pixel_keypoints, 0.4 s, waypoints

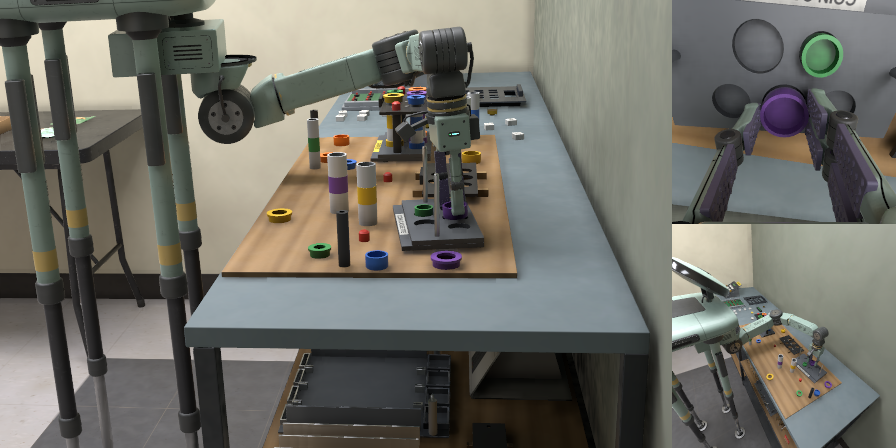R 195 -41 1520, 11 94 32, -8 -31 95, 39. Base. Camera 502, -5 -95 -31

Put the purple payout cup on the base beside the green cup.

R615363502618471514616466490 B500500500
